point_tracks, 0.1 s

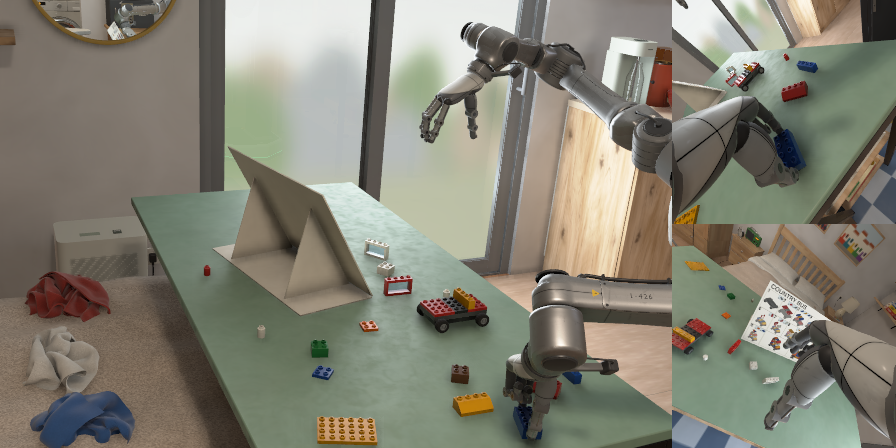R 276 -208 1817, -5 94 34, -93 8 -37, 104, tips 9 -10 133, 25 112 135, 7 113 135, -11 113 131. L 318 321 1274, -6 94 34, 3 34 -94, 37, tips 13 -15 134, 16 -88 135, 7 -47 72, -11 -44 64. Base. Camera 749, 6 -94 -34
0: (457.3, 83.8, 1.775)
1: (474.4, 133.6, 1.839)
2: (428.7, 135.7, 1.794)
3: (0.009, -0.010, 0.133)
4: (0.025, 0.112, 0.135)
5: (0.007, 0.113, 0.135)
6: (-0.011, 0.113, 0.131)
10: (538.0, 353.3, 1.233)
11: (531.8, 427.2, 1.248)
12: (522.8, 407.3, 1.301)
13: (0.013, -0.015, 0.134)
14: (0.016, -0.088, 0.135)
15: (0.007, -0.047, 0.072)
16: (-0.011, -0.044, 0.064)
base: (0.000, 0.000, 0.000)

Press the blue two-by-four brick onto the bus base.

0: (457.3, 83.8, 1.775)
1: (474.4, 133.7, 1.840)
2: (428.6, 135.7, 1.794)
10: (540.6, 339.1, 1.225)
11: (533.1, 411.1, 1.246)
12: (526.2, 396.8, 1.285)
13: (0.016, -0.049, 0.126)
14: (0.020, -0.054, 0.127)
15: (0.007, -0.047, 0.069)
16: (-0.011, -0.045, 0.061)
